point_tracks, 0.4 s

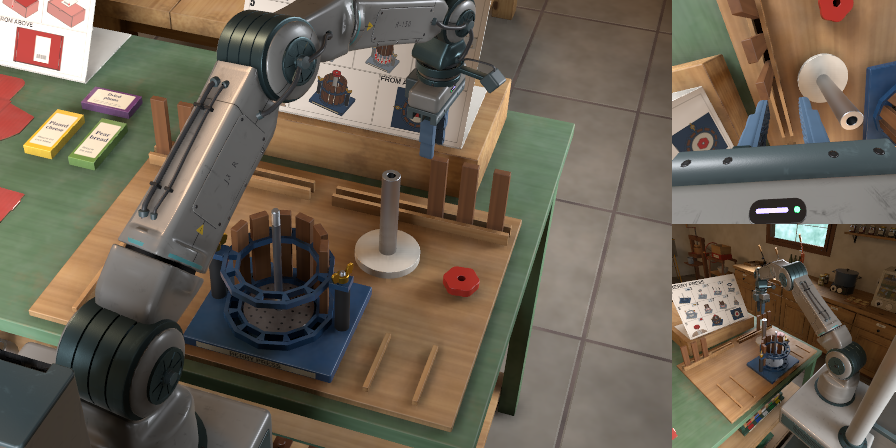R 147 -124 1650, -1 76 65, -45 58 -68, 32. Base. Camera 1186, 1 -75 -66
0: (437.5, 75.2, 1.571)
1: (438.1, 132.8, 1.667)
2: (424.7, 150.7, 1.632)
base: (0.000, 0.000, 0.000)

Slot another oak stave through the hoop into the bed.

0: (446.6, 76.6, 1.597)
1: (445.2, 132.3, 1.694)
2: (436.2, 151.2, 1.658)
